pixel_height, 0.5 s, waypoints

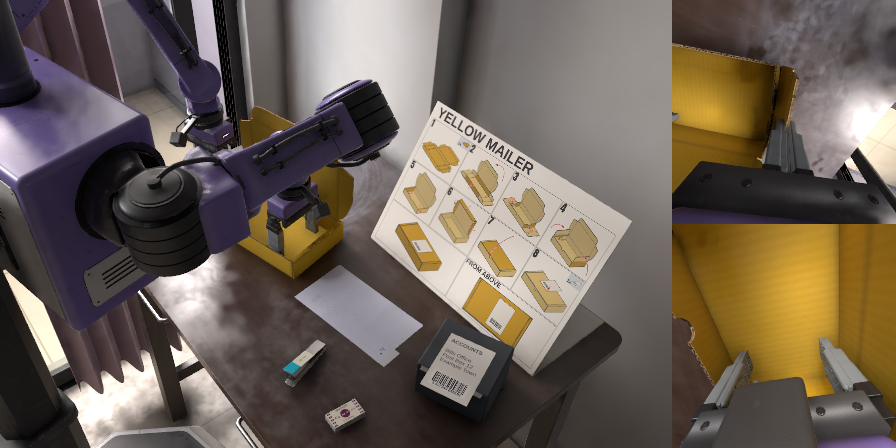R -81 942 1002, 0 100 0, 64 0 77, 89. L -244 882 1136, 6 100 -5, -77 8 64, 2. Base. Camera 957, 0 67 74, 100 0 0

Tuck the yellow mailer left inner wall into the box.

R294242004500500500501 L223173081499500500498 B500500500
